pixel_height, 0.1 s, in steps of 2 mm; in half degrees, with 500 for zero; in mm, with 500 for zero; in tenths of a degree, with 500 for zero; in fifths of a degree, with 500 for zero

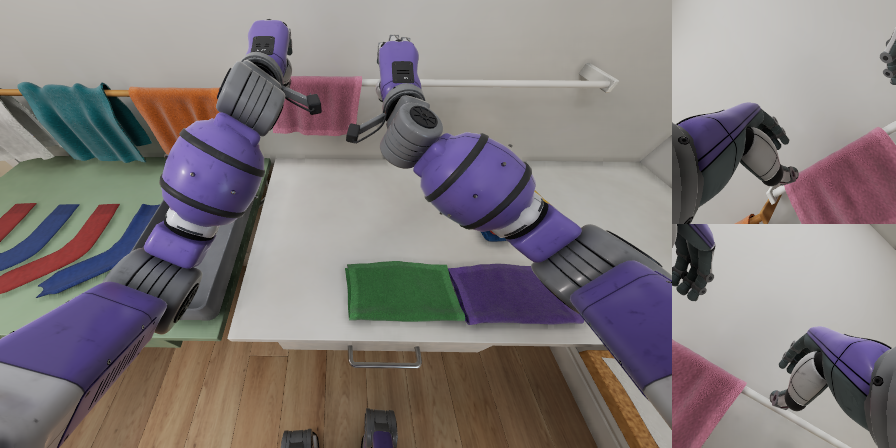R 94 201 540, 1 47 88, 0 -88 47, 37, tips 15 21 124, 21 73 125, 4 73 125, -13 74 121. L -99 185 547, -1 59 81, 1 81 -59, 38, tips 15 -20 124, 21 -73 125, 4 -73 125, -12 -74 122. Base. Head 0 52. Camera 1357, 0 79 62, 100 0 0

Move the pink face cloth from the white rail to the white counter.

R383074578500500500499t500500500i500500500m500500500r500500500 L286064586500500500499t500500500i500500500m500500500r500500500 B500526500 E500500
